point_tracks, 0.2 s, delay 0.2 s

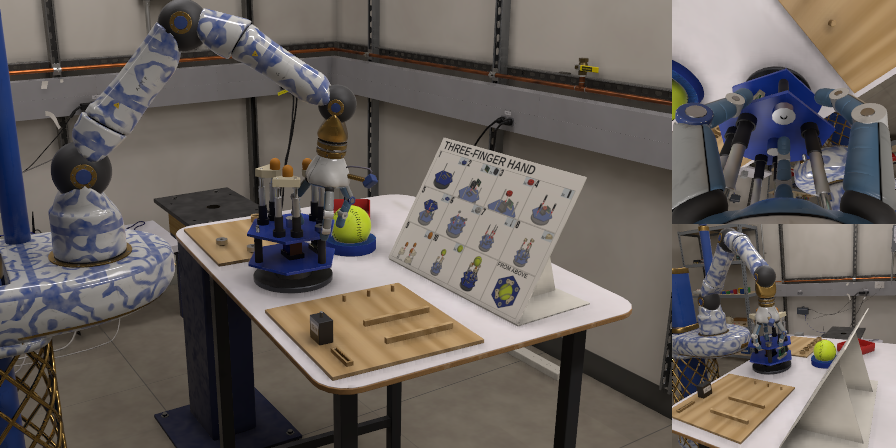R -29 1 1653, -13 93 35, -78 12 -61, 78, tips 0 -47 147, 41 24 147, -41 23 147. Base. Camera 650, -1 -95 -31
0: (328.0, 167.6, 1.610)
1: (339.5, 220.5, 1.682)
2: (301.2, 226.5, 1.623)
3: (0.000, -0.047, 0.147)
4: (0.041, 0.024, 0.147)
5: (-0.041, 0.023, 0.147)
base: (0.000, 0.000, 0.000)

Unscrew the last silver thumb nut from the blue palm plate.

0: (328.7, 167.8, 1.607)
1: (346.6, 221.7, 1.671)
2: (304.4, 228.0, 1.621)
3: (0.000, -0.048, 0.147)
4: (0.041, 0.024, 0.146)
5: (-0.041, 0.024, 0.147)
